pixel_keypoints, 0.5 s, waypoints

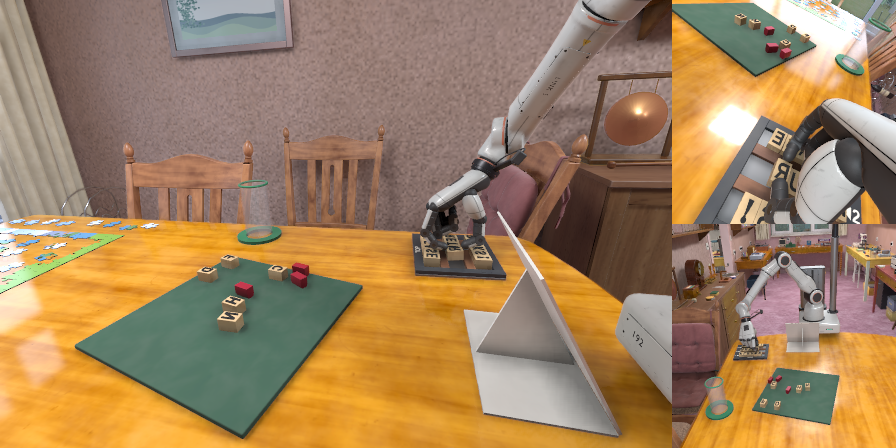R 283 64 786, 9 99 12, -98 6 21, 16, tips 24 40 155, 24 90 157, 9 64 89, -14 61 80, -31 59 72. Base. Camera 376, -4 -94 -35

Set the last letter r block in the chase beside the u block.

R619468504621542508612542503t501515494i502487494m500499501r500500500l501499500 B500500500
